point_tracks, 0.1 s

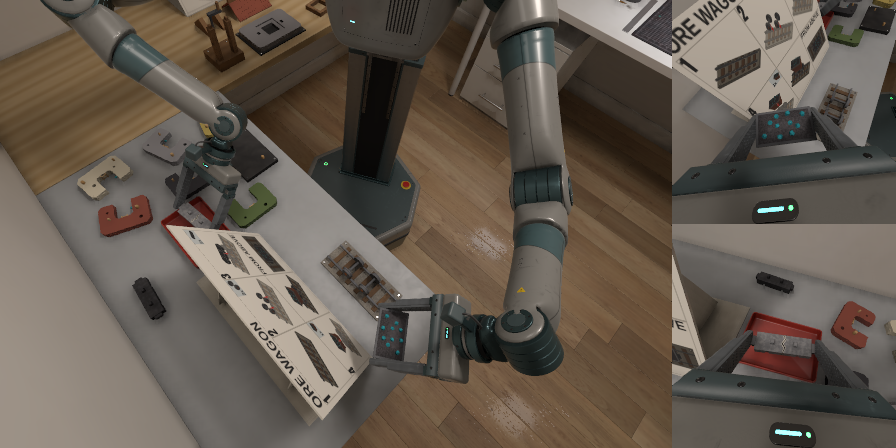R -347 -16 850, -44 79 42, -78 -57 26, 113. L 88 209 654, -67 20 72, 21 -88 43, 91. Base. Camera 832, 3 -44 -90
0: (208.9, 175.5, 0.800)
1: (213.3, 232.3, 0.833)
2: (176.9, 201.7, 0.867)
10: (436.9, 335.4, 0.568)
11: (385.4, 304.3, 0.678)
12: (376.7, 364.0, 0.629)
base: (0.000, 0.000, 0.000)

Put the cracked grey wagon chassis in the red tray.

0: (208.7, 177.5, 0.805)
1: (212.4, 233.4, 0.838)
2: (177.6, 204.2, 0.871)
10: (437.1, 335.0, 0.567)
11: (385.3, 305.3, 0.676)
12: (377.0, 362.3, 0.630)
